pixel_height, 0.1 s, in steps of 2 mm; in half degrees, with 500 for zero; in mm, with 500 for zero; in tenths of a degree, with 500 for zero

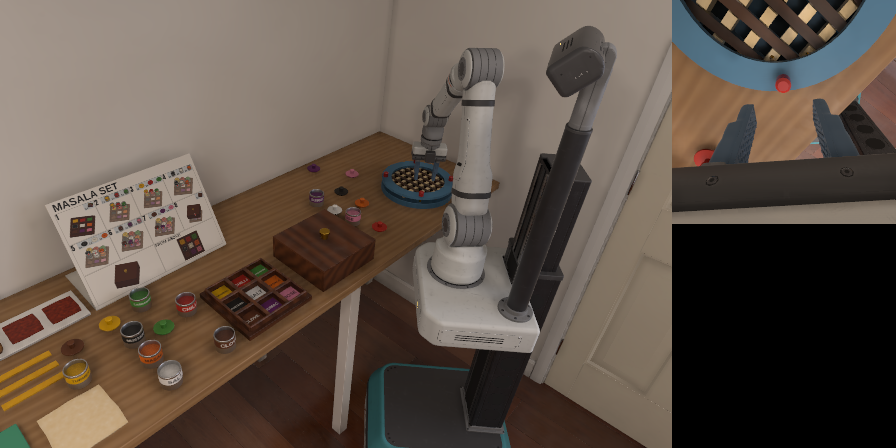R 348 869 1522, 0 100 1, 100 0 -4, 49. Base. Camera 1859, 3 58 81, 100 -5 0

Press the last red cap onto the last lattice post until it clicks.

R426168513499500500512 B500500500
